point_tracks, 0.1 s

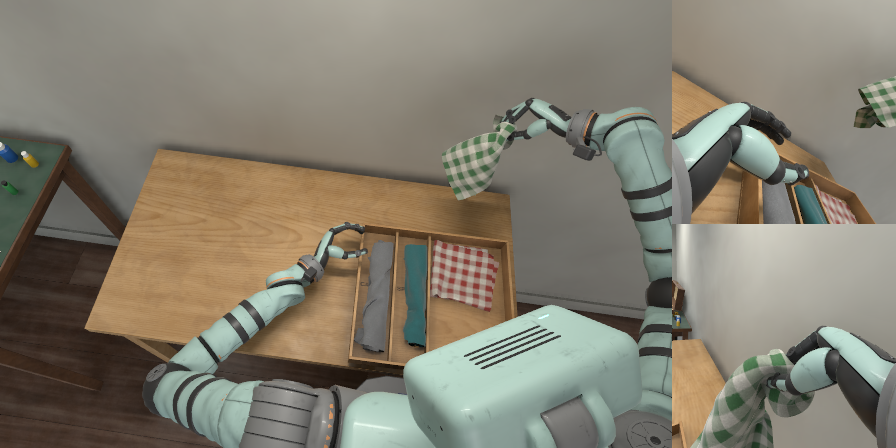R 314 -173 813, -66 32 68, -35 -93 9, 0, tips 13 30 106, 18 42 105, 4 42 106. L 57 37 976, 99 -6 11, 10 88 -46, 40, tips 13 -13 105, 18 -65 105, 3 -66 105. Base. Camera 985, 3 -47 -88
0: (567.6, 98.5, 0.731)
1: (504.1, 136.0, 0.812)
2: (500.1, 126.3, 0.814)
3: (0.013, 0.030, 0.106)
4: (0.018, 0.042, 0.105)
5: (0.004, 0.042, 0.106)
10: (307.0, 243.0, 0.963)
11: (361.9, 251.6, 0.962)
12: (358.4, 227.7, 0.990)
13: (0.013, -0.013, 0.105)
14: (0.018, -0.065, 0.105)
15: (0.003, -0.066, 0.105)
base: (0.000, 0.000, 0.000)

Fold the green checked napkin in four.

0: (567.8, 98.3, 0.730)
1: (504.3, 135.9, 0.811)
2: (500.2, 126.1, 0.813)
3: (0.017, 0.063, 0.089)
4: (0.014, 0.020, 0.093)
5: (0.004, 0.030, 0.099)
10: (307.2, 242.9, 0.963)
11: (362.1, 251.5, 0.962)
12: (358.5, 227.4, 0.989)
